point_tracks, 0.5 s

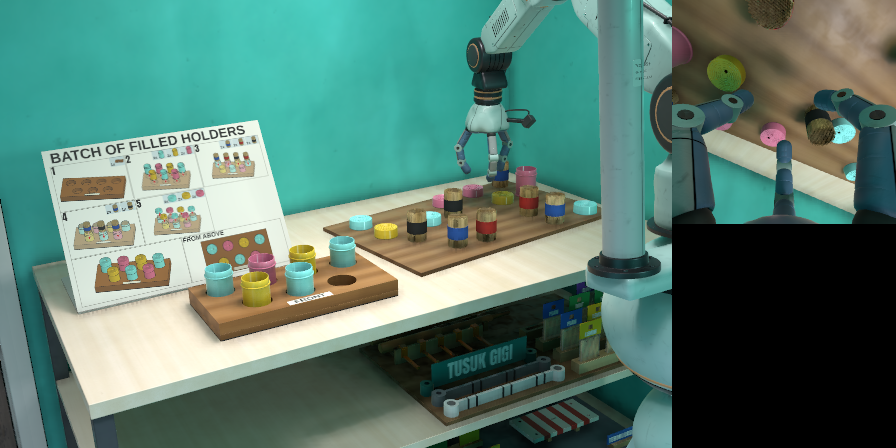R 328 -119 1805, 4 93 37, -83 24 -51, 66, tips 0 -41 146, 35 20 146, -36 21 147. Base. Camera 602, -5 -94 -33
0: (486.3, 114.8, 1.761)
1: (499.1, 164.4, 1.827)
2: (470.3, 172.4, 1.784)
3: (0.000, -0.041, 0.146)
4: (0.035, 0.020, 0.146)
5: (-0.036, 0.021, 0.147)
base: (0.000, 0.000, 0.000)

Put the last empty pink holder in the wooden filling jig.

0: (519.3, 105.3, 1.846)
1: (531.4, 152.8, 1.911)
2: (503.4, 160.3, 1.871)
